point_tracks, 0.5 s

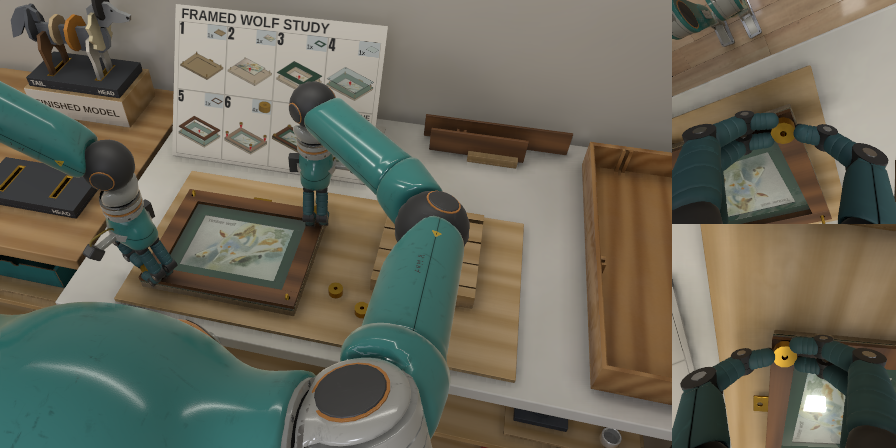R -30 -20 1112, 3 69 72, -9 72 -69, 16, tips 0 -18 129, 12 13 129, -12 17 131. L -315 79 1027, 1 69 73, -80 -43 42, 16, tips 0 18 129, 12 -13 130, -12 -17 131. Base. Camera 1636, -2 -69 -73
0: (315.4, 161.0, 1.026)
1: (319.7, 204.8, 1.125)
2: (317.6, 218.8, 1.100)
3: (0.000, -0.018, 0.129)
4: (0.012, 0.013, 0.129)
5: (-0.012, 0.017, 0.131)
10: (128.1, 220.8, 0.940)
11: (139.5, 265.1, 1.035)
12: (154.0, 275.1, 1.020)
13: (0.000, 0.018, 0.129)
14: (0.012, -0.013, 0.130)
15: (-0.012, -0.017, 0.131)
base: (0.000, 0.000, 0.000)

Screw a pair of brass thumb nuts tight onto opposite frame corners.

0: (315.1, 161.9, 1.026)
1: (324.0, 211.1, 1.114)
2: (313.1, 214.3, 1.109)
3: (0.000, -0.011, 0.126)
4: (0.012, 0.010, 0.127)
5: (-0.012, 0.008, 0.127)
10: (128.5, 220.1, 0.942)
11: (149.6, 264.4, 1.037)
12: (144.4, 274.2, 1.023)
13: (0.000, 0.012, 0.127)
14: (0.012, -0.009, 0.128)
15: (-0.012, -0.010, 0.128)
